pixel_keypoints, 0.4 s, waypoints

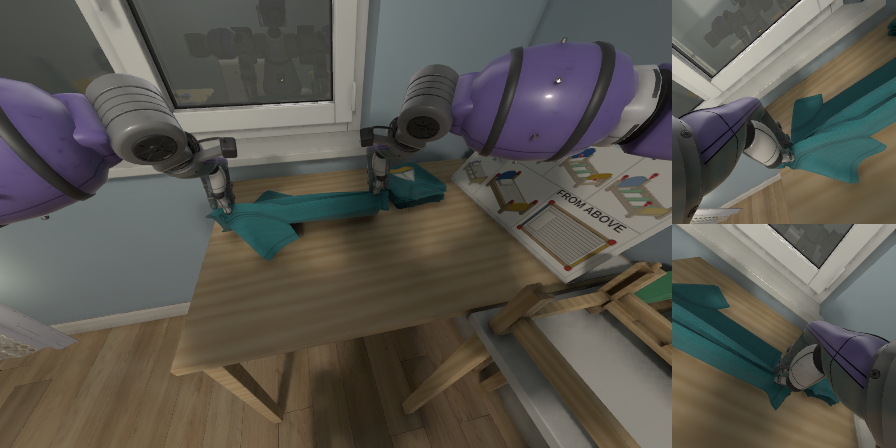R 87 -83 502, 0 73 69, -19 -67 71, 0, tips 15 37 124, 22 49 125, 3 47 125, -12 47 122. L -220 -41 455, 0 73 69, 20 67 -71, 1, tips 16 -34 125, 22 -49 125, 8 -50 126, -12 -47 122. Base. Head -12 42. Camera 1185, 0 -74 -67

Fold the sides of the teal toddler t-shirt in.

R543345502537430502534424502t505536482i496477488m503490494 L366361504390453509390447499t505460480i496523488m498511494r500500500
